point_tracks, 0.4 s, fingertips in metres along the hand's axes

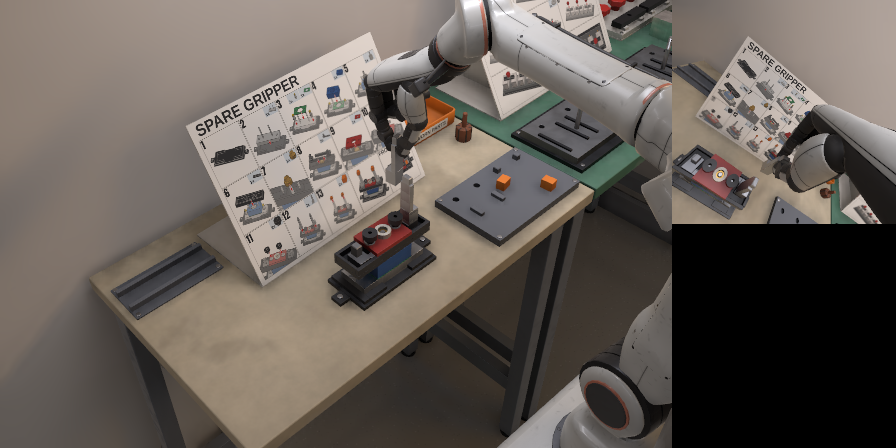R 99 -132 1232, 5 73 68, -70 -46 54, 0, tips 21 53 176, 23 77 177, 9 64 90, -14 60 80, -31 59 73. Base. Camera 942, -4 -74 -67
0: (396.2, 79.5, 1.150)
1: (400.3, 144.9, 1.227)
2: (391.1, 140.0, 1.238)
3 thumb: (0.021, 0.053, 0.176)
4 index: (0.023, 0.077, 0.177)
5 middle: (0.009, 0.064, 0.090)
6 ring: (-0.014, 0.060, 0.080)
7 little: (-0.031, 0.059, 0.073)
base: (0.000, 0.000, 0.000)

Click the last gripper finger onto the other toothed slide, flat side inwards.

0: (385.5, 80.7, 1.123)
1: (390.7, 147.0, 1.201)
2: (379.3, 143.8, 1.208)
3 thumb: (0.023, 0.073, 0.169)
4 index: (0.026, 0.058, 0.169)
6 ring: (-0.015, 0.061, 0.079)
7 little: (-0.031, 0.059, 0.072)
